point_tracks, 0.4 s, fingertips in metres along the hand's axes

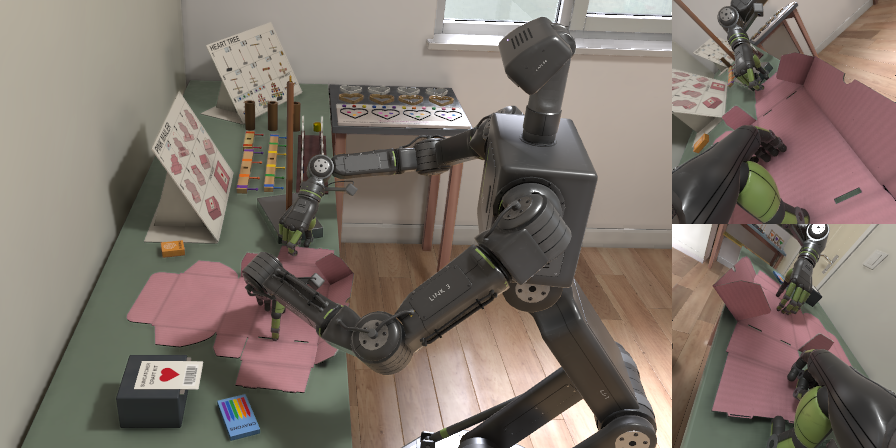R -92 74 1840, -10 92 38, -43 30 -85, 32, tips 15 14 108, 16 78 107, 6 43 74, -10 40 66, -21 39 60. L -128 210 1579, -4 86 51, -4 50 -86, 80, tips 16 3 124, 21 -91 125, 4 -93 124, -12 -90 122, -28 -92 108. Base. Camera 1755, 4 -87 -49
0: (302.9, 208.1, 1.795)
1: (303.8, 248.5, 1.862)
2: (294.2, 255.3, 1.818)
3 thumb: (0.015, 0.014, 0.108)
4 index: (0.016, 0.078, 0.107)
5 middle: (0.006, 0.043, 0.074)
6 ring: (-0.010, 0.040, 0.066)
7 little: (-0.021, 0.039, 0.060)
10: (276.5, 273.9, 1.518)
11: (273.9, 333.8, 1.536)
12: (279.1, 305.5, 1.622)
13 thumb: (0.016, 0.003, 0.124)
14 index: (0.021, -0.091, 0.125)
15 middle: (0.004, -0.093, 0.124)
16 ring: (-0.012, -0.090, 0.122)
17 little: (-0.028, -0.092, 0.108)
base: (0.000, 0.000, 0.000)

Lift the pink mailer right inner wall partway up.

0: (303.5, 198.6, 1.774)
1: (302.0, 242.3, 1.829)
2: (293.6, 246.6, 1.789)
3 thumb: (0.016, 0.020, 0.105)
6 ring: (-0.010, 0.040, 0.065)
7 little: (-0.021, 0.039, 0.059)
10: (277.3, 278.2, 1.526)
11: (274.8, 338.0, 1.541)
12: (280.2, 310.4, 1.628)
13 thumb: (0.015, 0.000, 0.124)
14 index: (0.021, -0.093, 0.125)
15 middle: (0.004, -0.097, 0.125)
